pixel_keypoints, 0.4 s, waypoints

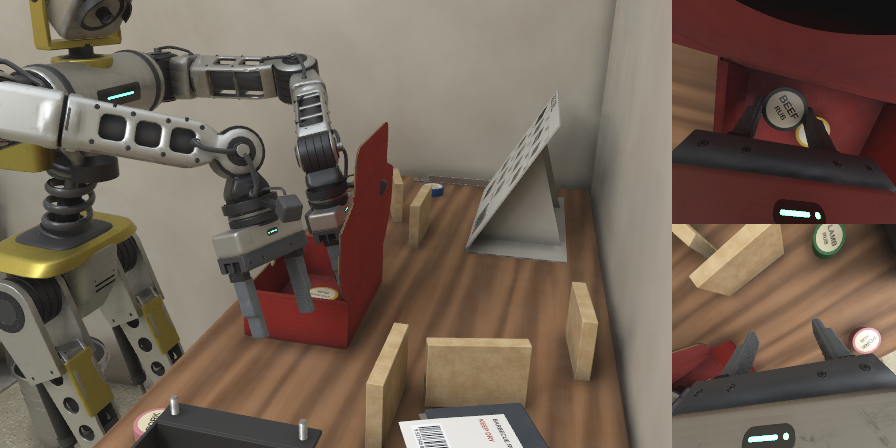R -66 113 853, 26 96 12, -61 27 -74, 75. L 20 78 1160, 24 93 27, -26 33 -91, 54. Base. Camera 515, 0 -94 -34

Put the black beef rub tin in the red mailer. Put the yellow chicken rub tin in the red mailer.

R429575401490703395423755393 L497499511507613507520582514 B500500500
